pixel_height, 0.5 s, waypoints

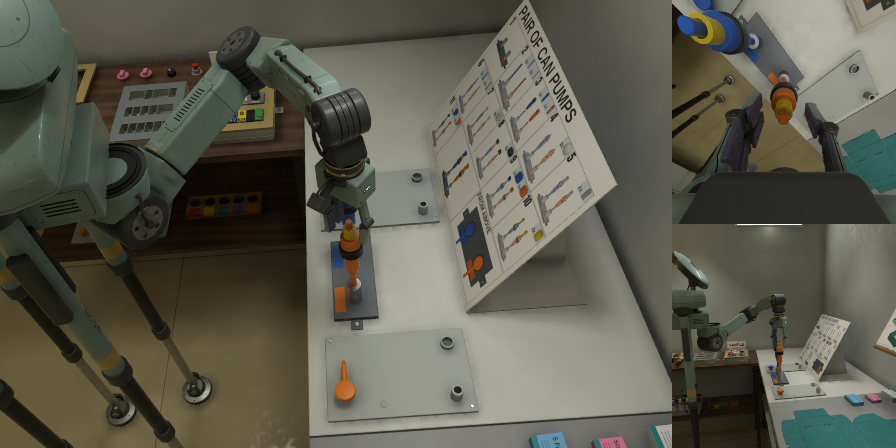R -32 807 671, 0 100 0, 79 0 -61, 54. Base. Camera 1053, -5 77 64, 100 7 0

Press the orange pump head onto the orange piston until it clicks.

R347211291500498500500
